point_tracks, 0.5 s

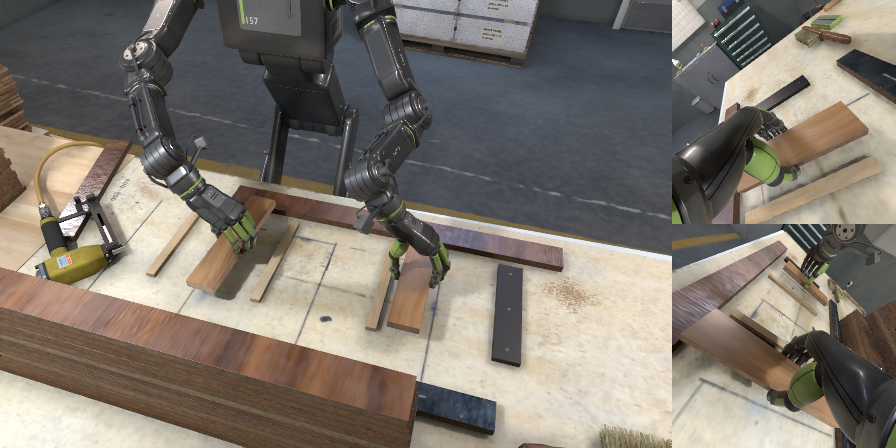R -217 29 1039, 3 73 68, 94 20 -26, 55, tips 16 12 124, 21 82 126, 4 82 125, -12 81 122, -28 77 109. L 154 104 957, 1 81 58, -96 -15 23, 54, tips 16 -13 125, 21 -83 125, 5 -83 125, -13 -84 121, -28 -80 110. Camera 785, 0 -73 -68
0: (222.4, 193.1, 0.958)
1: (217.6, 233.2, 1.049)
2: (248.8, 240.4, 1.030)
3: (0.016, 0.012, 0.124)
4: (0.021, 0.082, 0.126)
5: (0.004, 0.082, 0.125)
6: (-0.012, 0.081, 0.122)
7: (-0.028, 0.077, 0.109)
10: (419.0, 226.4, 0.887)
11: (394.7, 272.5, 0.965)
12: (432.6, 279.3, 0.948)
13: (0.016, -0.013, 0.125)
14: (0.021, -0.083, 0.125)
15: (0.005, -0.083, 0.125)
16: (-0.013, -0.084, 0.121)
17: (-0.028, -0.080, 0.110)

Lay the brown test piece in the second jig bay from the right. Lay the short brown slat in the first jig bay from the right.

0: (208.8, 188.7, 0.966)
1: (208.1, 230.0, 1.054)
2: (233.0, 235.2, 1.039)
3: (0.016, 0.041, 0.118)
4: (0.020, 0.066, 0.124)
5: (0.004, 0.073, 0.123)
6: (-0.012, 0.077, 0.121)
7: (-0.028, 0.078, 0.109)
10: (419.2, 226.4, 0.887)
11: (398.5, 273.2, 0.963)
12: (429.1, 278.7, 0.949)
13: (0.017, -0.040, 0.120)
14: (0.021, -0.068, 0.123)
15: (0.005, -0.075, 0.124)
16: (-0.012, -0.081, 0.121)
17: (-0.028, -0.079, 0.110)
